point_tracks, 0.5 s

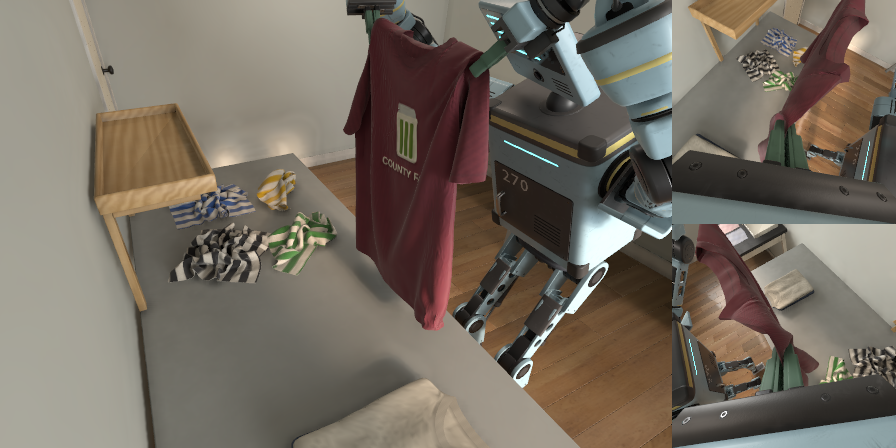R 90 -434 932, 8 99 -13, -99 7 -10, 3. L 243 -263 672, -46 34 82, 73 -39 57, 2. Base. Camera 1611, 0 -83 -56
0: (368.6, -10.2, 0.947)
1: (378.2, 36.6, 0.933)
2: (368.6, 36.9, 0.930)
10: (542.6, 11.2, 0.574)
11: (482.8, 65.3, 0.678)
12: (475.8, 67.5, 0.666)
base: (0.000, 0.000, 0.000)

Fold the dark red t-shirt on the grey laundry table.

0: (368.6, -10.3, 0.947)
1: (377.8, 36.6, 0.933)
2: (369.1, 36.8, 0.931)
10: (542.9, 10.9, 0.573)
11: (482.7, 65.2, 0.678)
12: (476.5, 67.2, 0.666)
